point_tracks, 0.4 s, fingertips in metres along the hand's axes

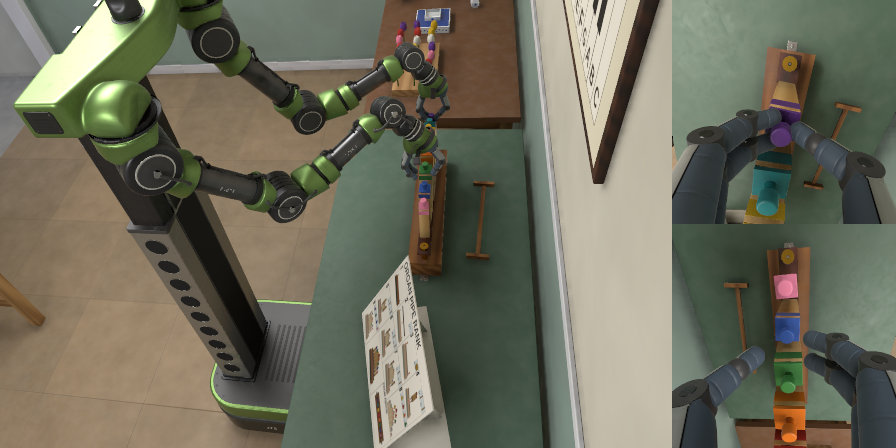R 245 -145 1591, 21 63 75, -97 4 24, 34, tips 0 -26 145, 12 25 147, -12 25 147. L 308 -346 1833, 10 63 77, 99 0 -14, 7, tips 0 13 144, 12 -11 145, -12 -11 145. Base. Camera 1481, -14 -64 -76
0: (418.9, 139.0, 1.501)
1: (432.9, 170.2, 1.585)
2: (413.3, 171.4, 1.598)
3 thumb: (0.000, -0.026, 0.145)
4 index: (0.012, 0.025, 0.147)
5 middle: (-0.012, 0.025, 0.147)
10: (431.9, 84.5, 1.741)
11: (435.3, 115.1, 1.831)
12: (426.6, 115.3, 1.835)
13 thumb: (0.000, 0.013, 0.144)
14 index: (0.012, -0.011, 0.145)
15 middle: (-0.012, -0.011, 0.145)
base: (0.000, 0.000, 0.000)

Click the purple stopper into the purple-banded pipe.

0: (420.1, 138.9, 1.503)
1: (433.9, 170.2, 1.587)
2: (414.3, 171.3, 1.599)
10: (432.0, 84.7, 1.744)
11: (435.5, 115.4, 1.833)
12: (425.7, 115.5, 1.837)
13 thumb: (0.000, 0.016, 0.144)
14 index: (0.012, -0.013, 0.145)
15 middle: (-0.012, -0.014, 0.145)
